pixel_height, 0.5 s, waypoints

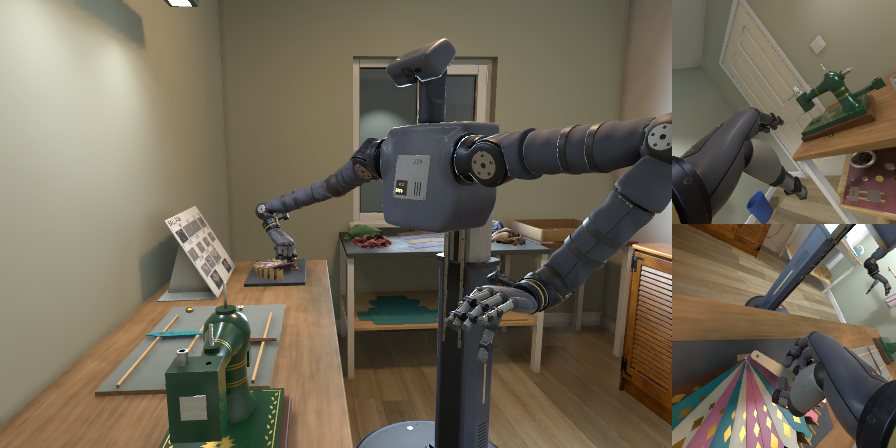R -200 406 1624, -4 100 -3, 79 2 -61, 7, tips 17 30 106, 18 61 108, 6 44 71, -10 41 62, -21 39 56. L 222 307 685, -60 70 -39, 58 72 39, 96, tips 15 12 123, 21 -106 124, 4 -106 125, -13 -107 122, -28 -104 102. Base. Camera 459, 0 16 99, 100 1 0

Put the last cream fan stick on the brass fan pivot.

R285264045500500500499t500501500i500499500m500500501r500500500l500500500 L468338152 B500500500
